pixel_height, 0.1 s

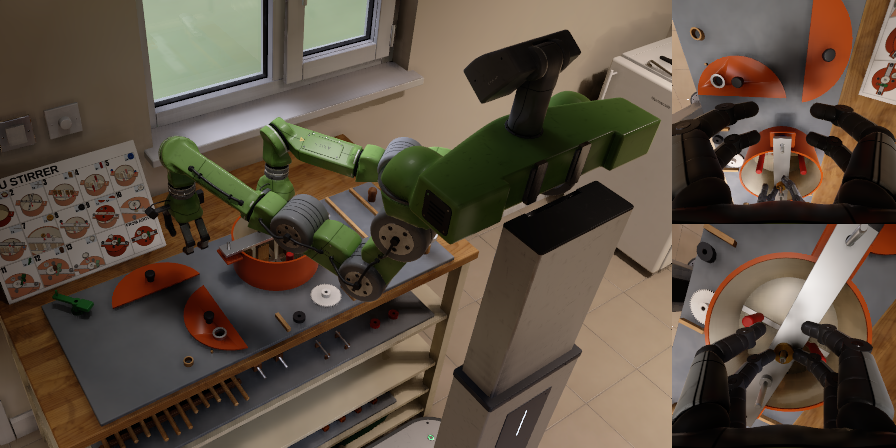R -79 1221 1384, -3 98 -20, -91 6 42, 38, tips 18 -27 147, 18 27 146, -18 17 147, -18 -18 147. L -277 1165 1256, 0 100 0, -57 0 82, 51, tips 18 34 133, 18 -34 133, -18 -35 134, -18 34 133. Base. Camera 1367, 4 65 76, 100 -7 0

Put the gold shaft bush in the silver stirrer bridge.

R272227143500500500499i500500500m500498500r500503499 L186240201500500500501t500500501i500499500m500499500 B500500500
